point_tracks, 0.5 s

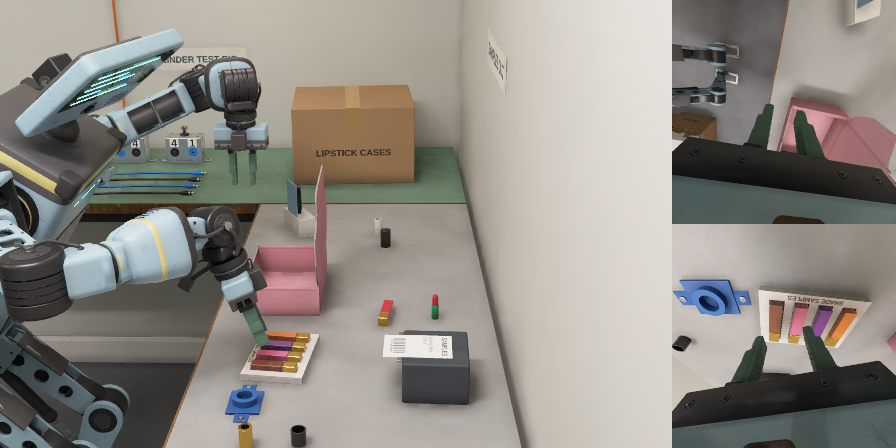R -132 189 1577, 36 89 29, -14 -25 96, 49. L -201 -98 1977, 2 93 36, 100 1 -6, 28. Base. Camera 818, -2 -93 -36
0: (232.3, 271.7, 1.543)
1: (260.8, 339.0, 1.545)
2: (258.4, 324.4, 1.610)
10: (239.9, 124.7, 1.933)
11: (253.8, 178.0, 1.976)
12: (232.0, 177.9, 1.979)
base: (0.000, 0.000, 0.000)

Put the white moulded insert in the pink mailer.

0: (247.7, 255.1, 1.555)
1: (284.9, 321.3, 1.555)
2: (249.9, 311.6, 1.633)
10: (240.0, 124.8, 1.934)
11: (253.8, 178.2, 1.976)
12: (232.0, 178.0, 1.979)
